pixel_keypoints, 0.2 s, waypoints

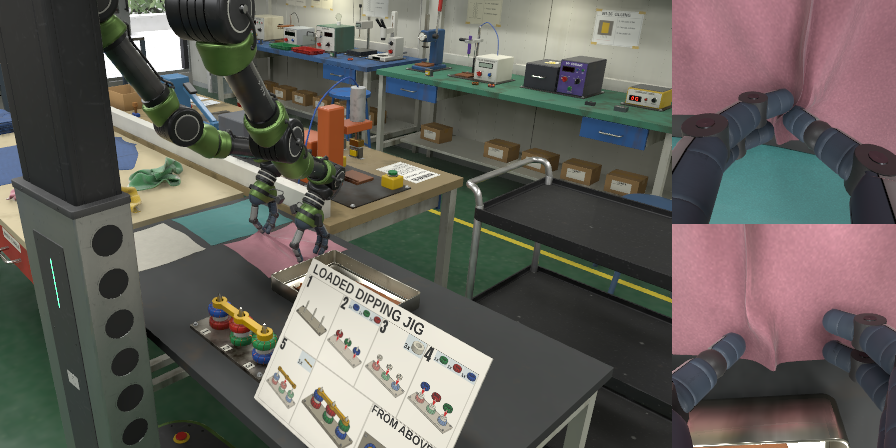R -76 84 1757, -2 91 41, 72 -27 64, 51, tips 0 -35 146, 12 34 147, -12 34 146. L -217 12 1878, 0 91 41, -71 29 -64, 0, tips 0 8 145, 12 -3 148, -12 -13 145. Base. Camera 814, 2 -91 -41

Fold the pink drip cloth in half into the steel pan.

R473486500462549499483537502t500500500i500500500m500500500 L426450500425507498432502502t500492496i500508496m500500500 B500500500
